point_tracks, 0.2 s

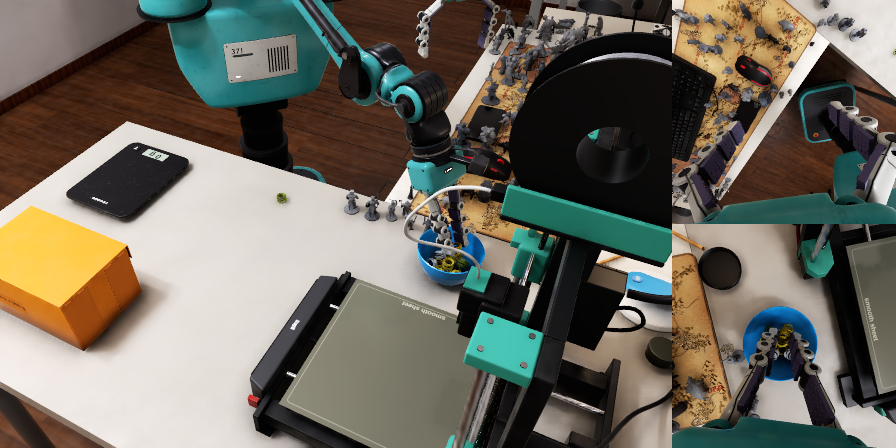R 202 27 953, 29 87 41, -78 46 -43, 19. L 228 -337 1077, 0 73 68, -95 22 -23, 116. Camera 759, 0 -73 -68
0: (437.8, 176.1, 0.904)
1: (460.3, 233.6, 0.962)
2: (444.7, 244.3, 0.945)
10: (461.8, -13.2, 0.995)
11: (420.3, 55.0, 1.061)
12: (483.2, 44.7, 1.093)

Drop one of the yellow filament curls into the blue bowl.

0: (437.3, 176.5, 0.905)
1: (466.3, 229.5, 0.969)
2: (437.4, 249.3, 0.938)
10: (461.7, -13.2, 0.995)
11: (420.3, 55.0, 1.062)
12: (483.2, 44.7, 1.093)
